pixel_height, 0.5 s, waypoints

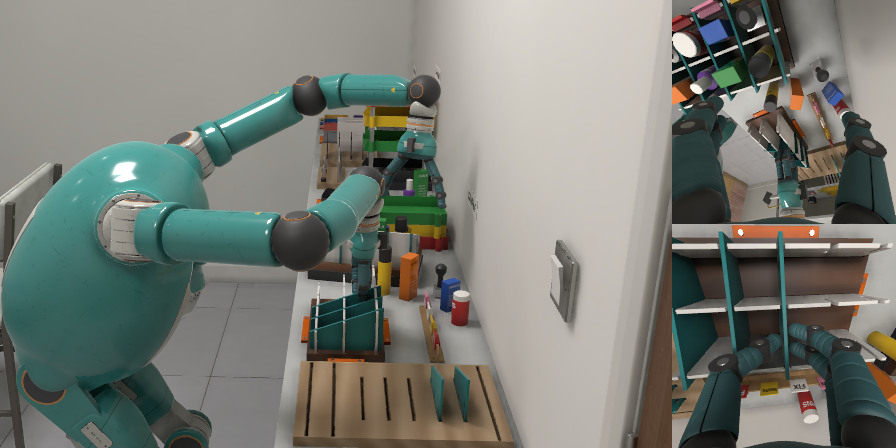R 66 681 1540, 0 99 10, -2 -10 99, 6, tips 0 -11 144, 12 13 146, -12 13 146. L 180 552 1782, -9 98 -15, 86 -1 -51, 126, tips 0 75 145, 12 -74 147, -12 -74 146. Base. Camera 754, 1 33 94, 100 -2 0

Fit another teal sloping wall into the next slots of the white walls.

R370277121501530499515t500491501i500505500m500506500 L410196202t500500500i500500500m500500500 B500500500
